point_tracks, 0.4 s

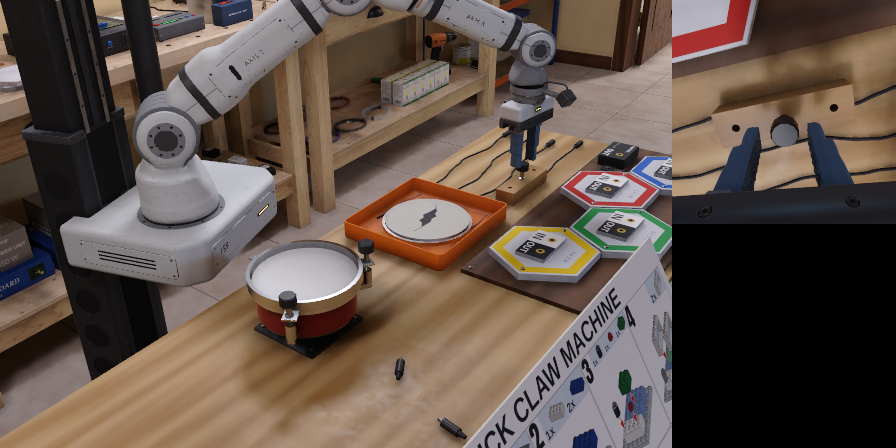R 372 -132 1447, 5 88 48, -74 36 -57, 38. Base. Camera 673, -5 -88 -48
0: (527.0, 98.5, 1.389)
1: (531.2, 152.0, 1.464)
2: (513.7, 161.0, 1.430)
base: (0.000, 0.000, 0.000)

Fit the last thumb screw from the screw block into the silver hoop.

0: (526.4, 105.3, 1.396)
1: (530.7, 158.2, 1.470)
2: (513.2, 167.3, 1.437)
